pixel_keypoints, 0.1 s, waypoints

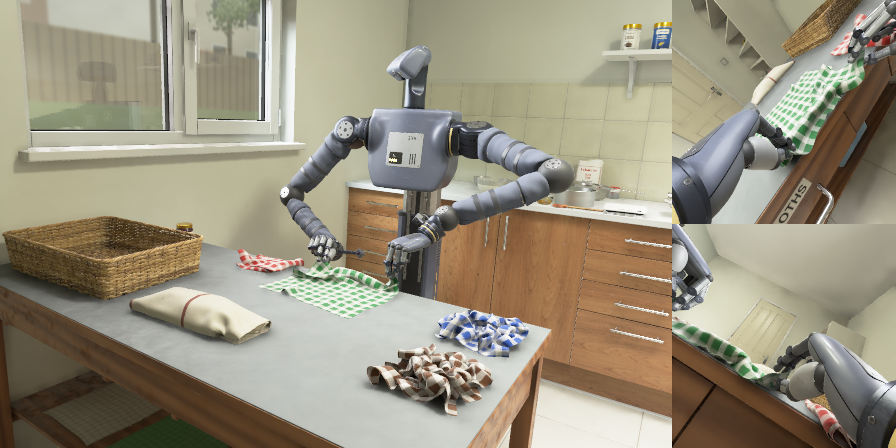R -42 113 1549, -22 55 -81, -5 -83 -55, 6, tips 15 35 125, 24 55 126, 7 55 126, -10 40 66, -21 40 59. L 156 139 1415, -31 95 6, 85 25 47, 0, tips 14 -45 124, 24 -48 125, 6 -51 125, -10 -43 56, -22 -42 51. Base. Camera 463, 4 -98 -21

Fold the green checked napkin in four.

R494520500485557498485551502t500506500i500492499m500492500r500500500l500500499 L568512500t507463478i493518491m497519488r500500500l500500500 B500500500
